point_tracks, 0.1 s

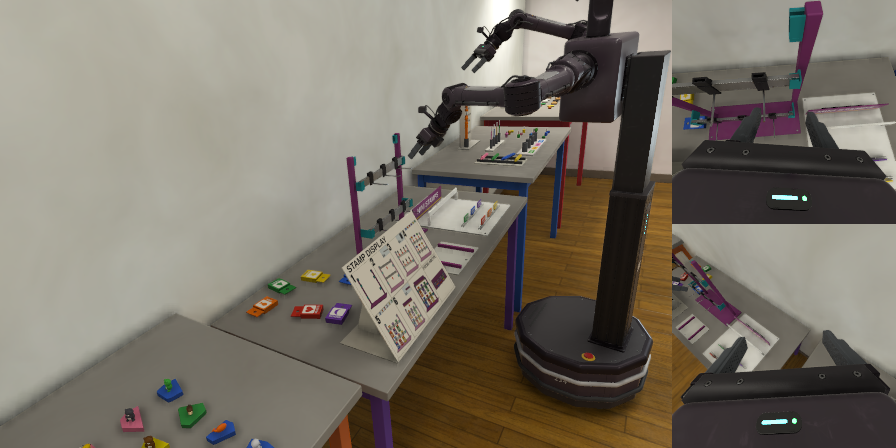R 620 -723 2077, -66 71 23, -13 -41 90, 110. L 310 -270 1707, -43 59 68, 68 -29 68, 65. Base. Camera 800, -11 -91 -39
0: (487.7, 46.7, 2.050)
1: (474.3, 68.7, 2.018)
2: (463.0, 66.1, 2.135)
10: (434.3, 129.3, 1.625)
11: (422.1, 150.4, 1.735)
12: (409.9, 154.5, 1.678)
base: (0.000, 0.000, 0.000)

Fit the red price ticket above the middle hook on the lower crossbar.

0: (487.4, 46.9, 2.051)
1: (474.1, 68.9, 2.019)
2: (462.8, 66.3, 2.136)
10: (447.0, 137.5, 1.631)
11: (434.8, 156.7, 1.745)
12: (421.2, 160.4, 1.693)
